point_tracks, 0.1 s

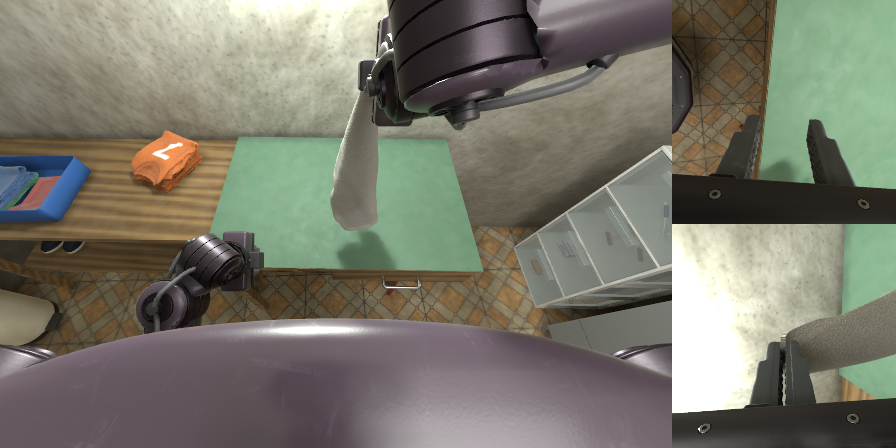R 74 -231 393, 0 -50 86, 0 86 50, 3. L -191 84 584, -1 13 99, -2 -99 13, 38. Base. Head 0 60. Camera 760, 0 -50 -87
0: (398.5, 74.9, 0.289)
1: (382.8, 66.9, 0.387)
2: (381.4, 83.7, 0.398)
10: (232.8, 259.8, 0.465)
11: (253.3, 246.8, 0.587)
12: (252.7, 271.8, 0.580)
base: (0.000, 0.000, 0.000)
head: (-0.001, 1.048)

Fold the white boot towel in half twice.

0: (398.7, 75.4, 0.289)
1: (382.9, 68.0, 0.387)
2: (381.7, 82.8, 0.397)
10: (232.9, 259.7, 0.465)
11: (253.3, 246.8, 0.588)
12: (252.7, 271.8, 0.580)
head: (0.000, 1.047)
